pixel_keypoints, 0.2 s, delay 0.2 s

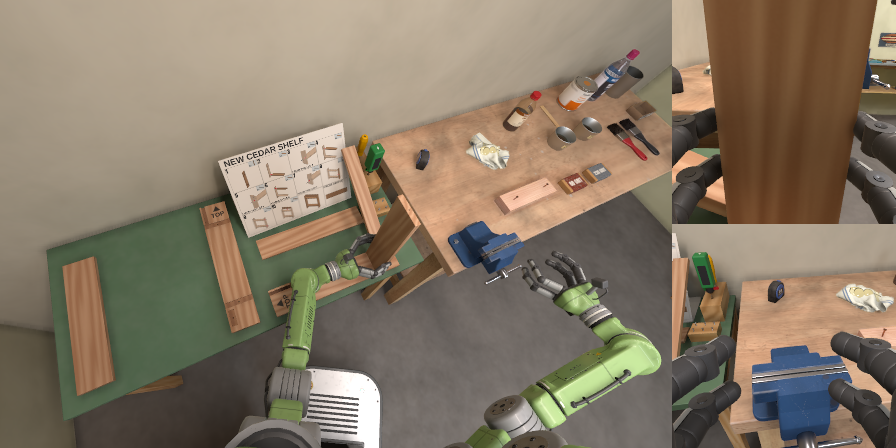R 561 108 832, -32 -67 67, 95 -23 23, 64, tips 18 -40 146, 18 40 147, -18 40 146, -18 -40 147. L 139 92 991, 91 -33 27, 41 84 -36, 82, tips 18 50 146, 18 -48 146, -18 -48 146, -18 50 146. Base. Camera 1035, 11 -43 -90

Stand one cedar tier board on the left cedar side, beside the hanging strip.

R712585532663550532682532531t500500500i500500500m500500500r500500500 L497567477537563477524528472t500469496i500544490m500545490r500454490 B500500500
